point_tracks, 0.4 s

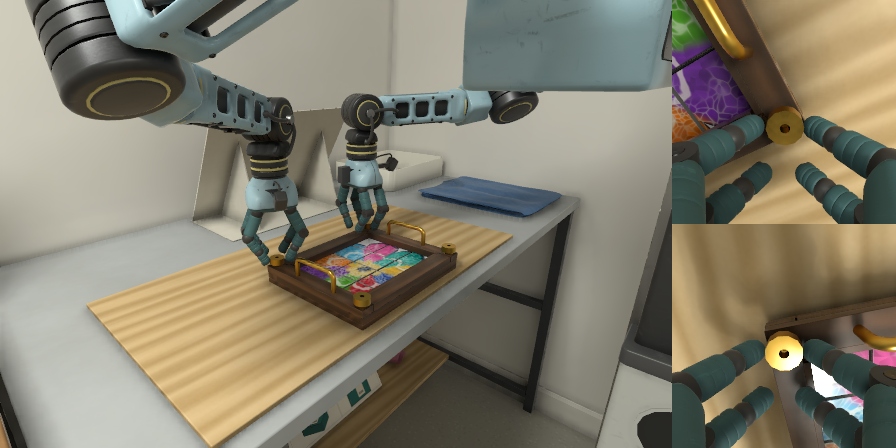R 52 -3 819, 1 94 34, 58 27 -77, 24, tips 19 -20 131, 19 20 131, -19 16 129, -19 -15 129. L -104 47 683, 1 94 34, -95 12 -29, 25, tips 18 20 131, 19 -21 131, -19 -16 130, -19 16 129. Base. Camera 332, -1 -94 -34
0: (360.6, 164.0, 0.778)
1: (353.4, 218.8, 0.836)
2: (366.9, 224.6, 0.802)
3: (0.019, -0.020, 0.131)
4: (0.019, 0.020, 0.131)
5: (-0.019, 0.016, 0.129)
6: (-0.019, -0.015, 0.129)
10: (269.6, 182.4, 0.642)
11: (261.2, 252.3, 0.676)
12: (287.3, 248.7, 0.689)
13: (0.018, 0.020, 0.131)
14: (0.019, -0.021, 0.131)
15: (-0.019, -0.016, 0.130)
16: (-0.019, 0.016, 0.129)
base: (0.000, 0.000, 0.000)

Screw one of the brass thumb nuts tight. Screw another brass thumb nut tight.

0: (365.6, 164.2, 0.771)
1: (356.0, 221.4, 0.818)
2: (373.7, 223.2, 0.807)
3: (0.018, -0.016, 0.131)
4: (0.019, 0.017, 0.131)
5: (-0.019, 0.016, 0.131)
6: (-0.019, -0.015, 0.131)
10: (263.1, 183.4, 0.636)
11: (262.7, 254.7, 0.666)
12: (273.8, 249.4, 0.687)
13: (0.018, 0.017, 0.131)
14: (0.019, -0.016, 0.131)
15: (-0.019, -0.016, 0.131)
16: (-0.019, 0.016, 0.131)
